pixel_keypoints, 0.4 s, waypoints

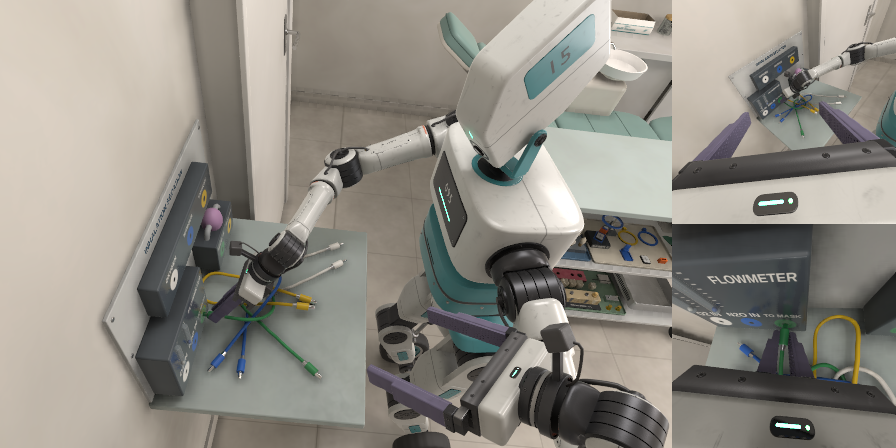R -279 208 1042, -68 60 42, 4 -55 84, 16. L 100 166 613, -70 -14 70, 68 -43 59, 128. Base. Camera 996, 10 -67 -74

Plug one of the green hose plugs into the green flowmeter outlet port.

R402585505370629512372619499 L652728501 B500500500
